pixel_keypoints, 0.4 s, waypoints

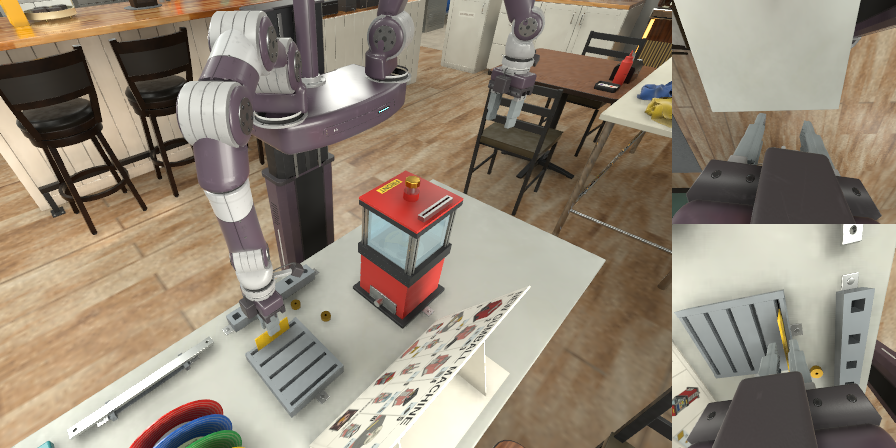R -151 233 811, 6 78 62, -67 -43 60, 17. L 440 -281 941, 2 77 64, -50 -55 67, 50. Base. Camera 772, -2 -77 -64

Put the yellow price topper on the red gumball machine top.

R426607518440665516431650516 L676272500 B500500500
